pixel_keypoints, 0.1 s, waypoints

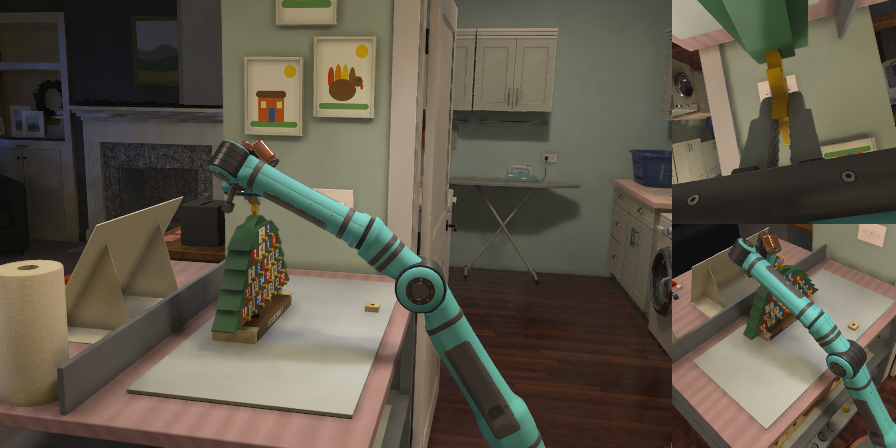R -223 -66 1785, 16 38 91, -98 -6 19, 10. Base. Camera 638, 2 -98 -19

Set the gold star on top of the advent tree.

R406443502422471502414471501 B500500500
